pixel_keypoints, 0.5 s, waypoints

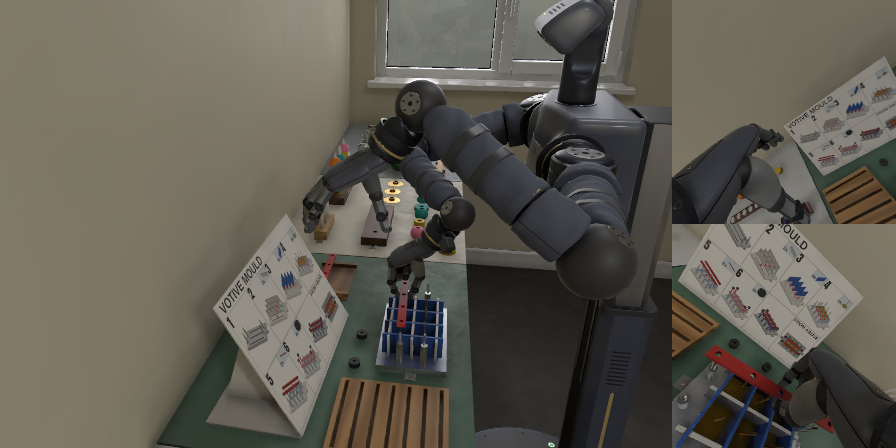R 152 155 1326, 1 91 41, -98 -7 16, 5, tips 15 32 124, 16 60 125, 7 45 63, -10 42 56, -22 42 51. L 21 -1 943, 1 91 41, 98 6 -16, 96, tips 15 12 123, 21 -106 124, 4 -106 125, -13 -107 122, -28 -104 102. Base. Camera 813, -1 -91 -41

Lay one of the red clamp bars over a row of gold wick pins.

R568537503571608503563607502t501512496i502487496m500500500r500499501l500500500 L512390501 B500500500
